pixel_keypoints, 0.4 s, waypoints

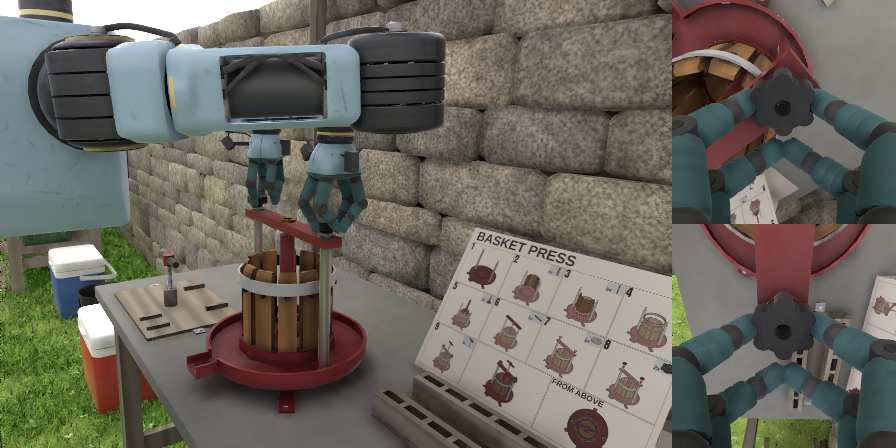R -4 2 821, -2 98 22, 80 -11 59, 26, tips 19 -21 130, 19 21 131, -19 5 125, -19 -5 125. L -143 -51 1038, -3 98 22, 12 -21 97, 26, tips 19 21 130, 19 -22 131, -19 -6 126, -19 6 126. Base. Camera 493, 3 -97 -22

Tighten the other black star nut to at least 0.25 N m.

R486388496477498520493501473t500528486i500459474m500478485r500522485 L424374485432463470416464502t499479492i500532485m500514492r500487493
